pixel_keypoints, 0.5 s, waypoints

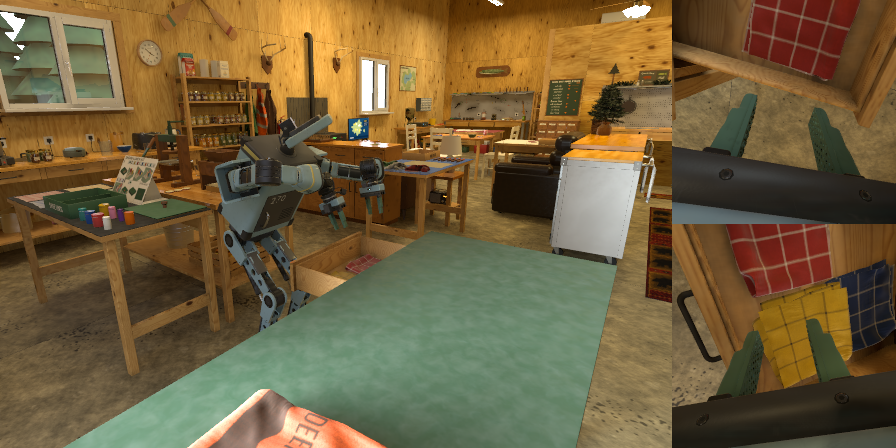R 20 8 1738, 37 92 13, 73 -20 -66, 41. L 184 -59 1850, 16 98 8, -77 7 64, 49. Base. Camera 1374, -2 -96 -29

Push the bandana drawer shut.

R475479550484515532491509538 L534442500 B500500500
